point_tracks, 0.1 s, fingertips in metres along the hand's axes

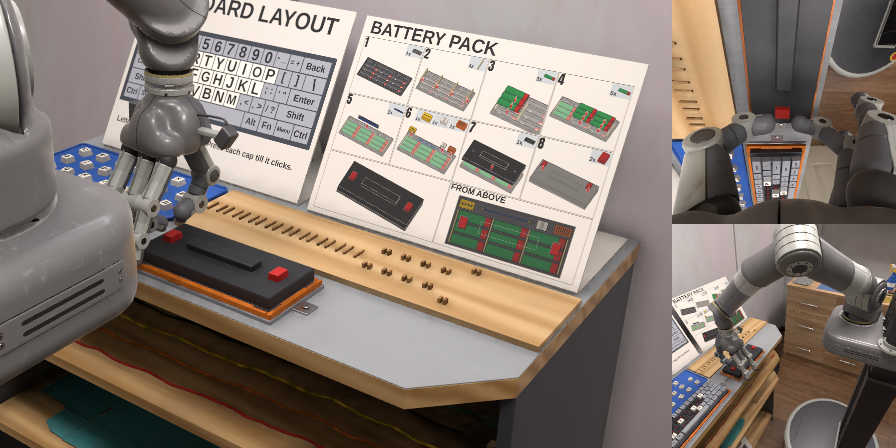R -216 -1 1226, -6 92 39, -57 29 -77, 19, tips 0 -23 157, 30 96 176, 0 20 161, -30 96 176. Base. Camera 589, 2 -90 -43
0: (168.5, 134.4, 1.180)
1: (180.0, 217.8, 1.241)
2: (159.0, 226.5, 1.211)
3 thumb: (0.000, -0.023, 0.157)
4 index: (0.030, 0.096, 0.176)
5 middle: (0.000, 0.020, 0.161)
6 ring: (-0.030, 0.096, 0.176)
base: (0.000, 0.000, 0.000)

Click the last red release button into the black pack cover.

0: (177.4, 115.6, 1.157)
1: (197.9, 197.8, 1.232)
2: (159.6, 213.6, 1.177)
3 thumb: (0.000, -0.040, 0.163)
4 index: (0.030, 0.119, 0.162)
5 middle: (0.000, 0.041, 0.170)
6 ring: (-0.030, 0.117, 0.163)
